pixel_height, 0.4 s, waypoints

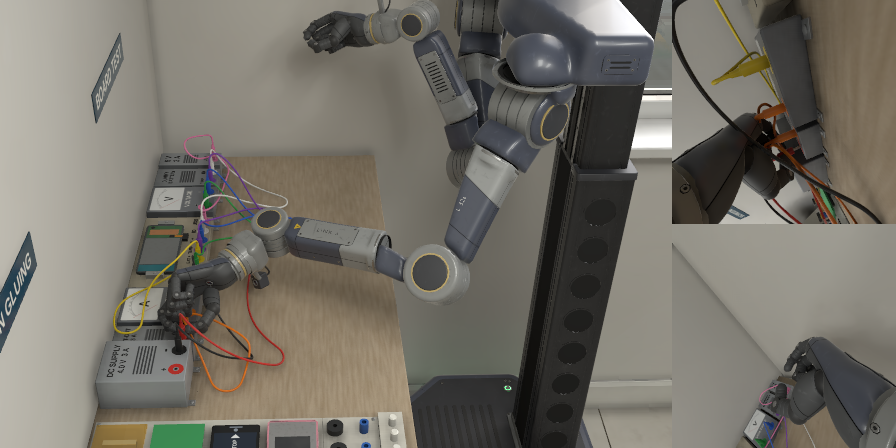R -57 667 1662, -88 42 -22, -24 0 97, 10, tips 18 29 107, 18 65 108, 7 43 74, -10 40 66, -21 39 59. L -245 942 1102, -16 36 -92, 98 0 -17, 0, tips 18 -37 107, 18 -56 109, 7 -45 63, -10 -43 56, -22 -42 51. Base. Camera 999, 0 55 84, 100 -1 0

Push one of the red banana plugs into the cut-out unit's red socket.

R303043332500500500500t500500500i500500500m500500500l500500499 L180336053502500499501t503479486i505520485m500500500r500501500l500500500 B500500500
